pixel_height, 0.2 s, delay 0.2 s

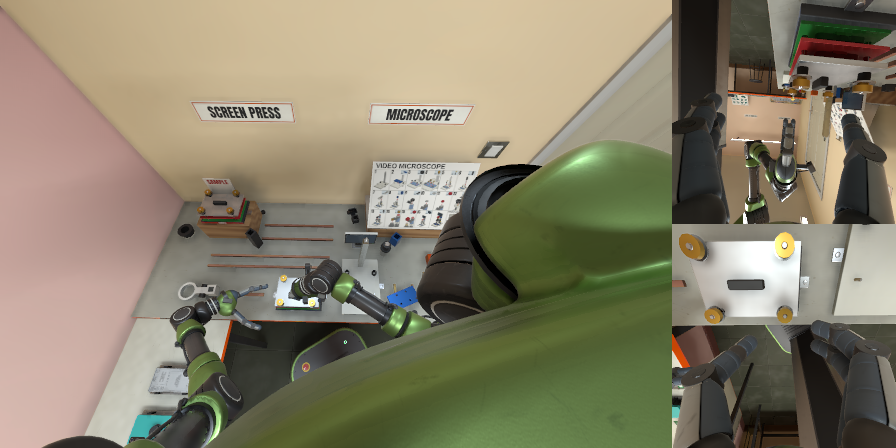R -98 838 199, 0 100 0, 100 0 6, 59, tips 0 -39 146, 12 38 147, -12 38 147. L -284 883 178, 91 40 -2, 2 -1 100, 126, tips 0 75 146, 12 -74 147, -12 -74 147. Base. Camera 1021, 0 85 52, 100 0 0

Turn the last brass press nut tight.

R308296188500500500501t500501500i500501500m500500500 L257304144500500500499i500500500m500500500 B500500500
